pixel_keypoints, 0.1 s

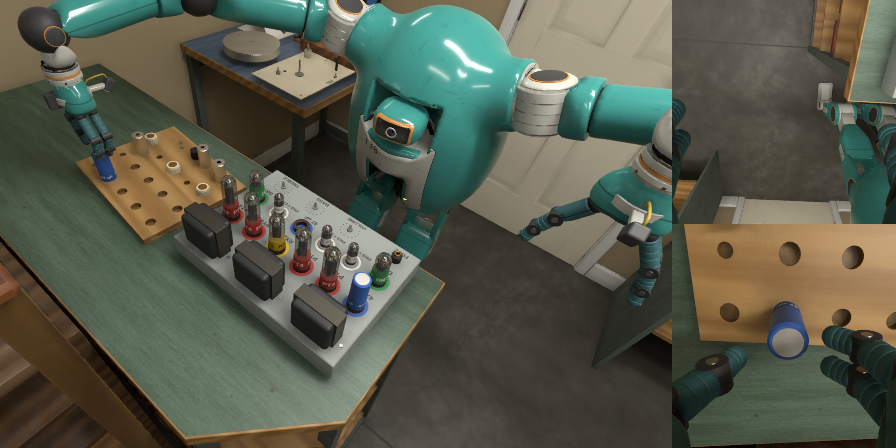R -521 -170 825, -10 68 72, 79 50 -36, 50, tips 0 -34 146, 12 34 147, -12 33 146. L 333 50 521, -11 68 73, -79 -50 35, 126, tips 0 75 145, 12 -74 147, -12 -74 147. Base. Camera 650, 11 -68 -73

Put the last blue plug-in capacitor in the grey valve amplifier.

R240312513254379509269397514t500505500i500495500m500495500 L802457500 B500500500
